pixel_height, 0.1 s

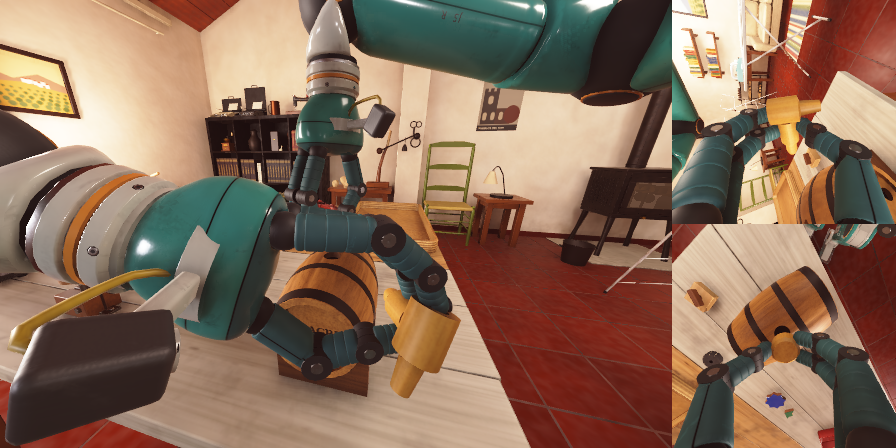R -7 86 282, -2 100 -2, -73 -3 -68, 21, tips 0 -20 145, 12 18 146, -12 19 145. L 43 96 121, 93 37 8, -37 93 -4, 17, tips 0 21 145, 12 -17 146, -12 -10 147. Base. Camera 298, 0 30 95, 100 0 0

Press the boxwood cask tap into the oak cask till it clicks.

R332230200501500499485t500530485i500478490m500474487 L403310201500500500485t500478491i500517493m500520490 B500500500
